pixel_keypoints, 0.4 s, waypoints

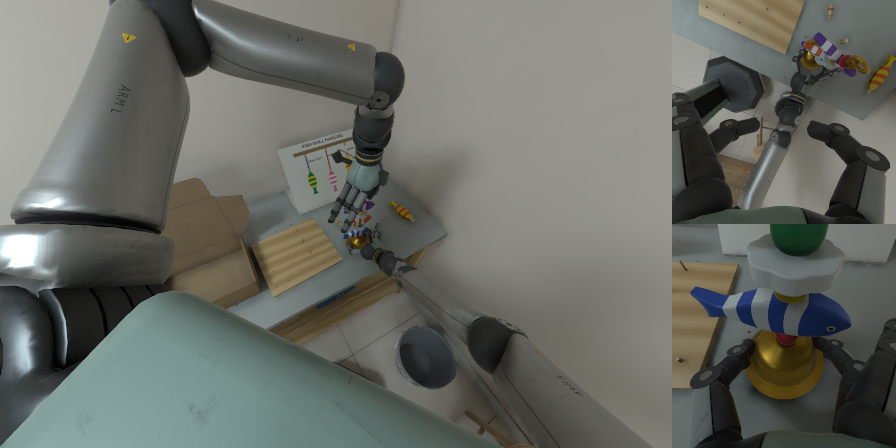R 93 67 941, -42 -31 86, 85 -48 24, 64, tips 0 -42 146, 23 103 128, 0 39 147, -23 103 128. L 71 -52 604, 0 62 78, 66 -59 47, 50, tips 0 34 130, 23 -99 132, 0 -33 132, -23 -103 129. Base. Head 23 52. Camera 810, 0 -62 -79

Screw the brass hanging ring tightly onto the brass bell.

R537541503510535499532513507t500478498i500500500m500515500r500500500 L530416501534458504516482497t500500500i500497498m500500500r500501500 B500500500
